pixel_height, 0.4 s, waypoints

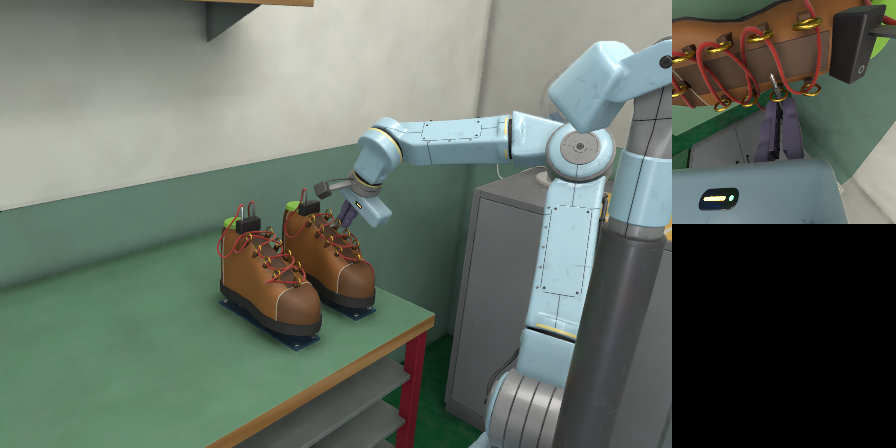R 35 399 1082, -34 88 34, -63 -48 61, 5. Base. Camera 563, 2 36 93, 100 -5 0

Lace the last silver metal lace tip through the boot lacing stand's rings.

R343218163500500500515 B500500500
